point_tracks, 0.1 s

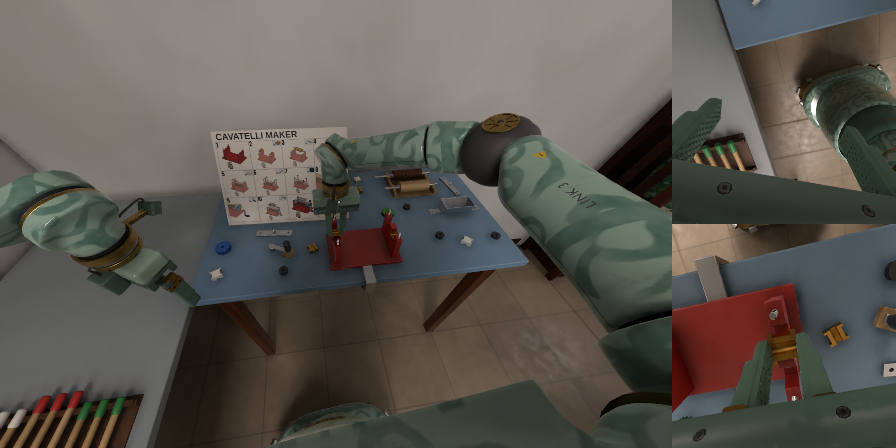R -1 17 613, 0 79 62, -99 9 -11, 24. L -317 122 419, 1 66 75, 95 23 -22, 110. Base. Camera 586, 0 -67 -74
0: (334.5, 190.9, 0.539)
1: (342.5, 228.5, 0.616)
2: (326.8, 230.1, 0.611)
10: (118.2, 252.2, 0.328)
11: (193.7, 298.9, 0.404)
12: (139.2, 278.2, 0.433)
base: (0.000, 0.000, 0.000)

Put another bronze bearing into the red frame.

0: (333.9, 192.1, 0.540)
1: (338.4, 229.9, 0.615)
2: (331.0, 230.7, 0.613)
10: (118.5, 251.9, 0.329)
11: (193.9, 298.7, 0.405)
12: (139.4, 278.0, 0.433)
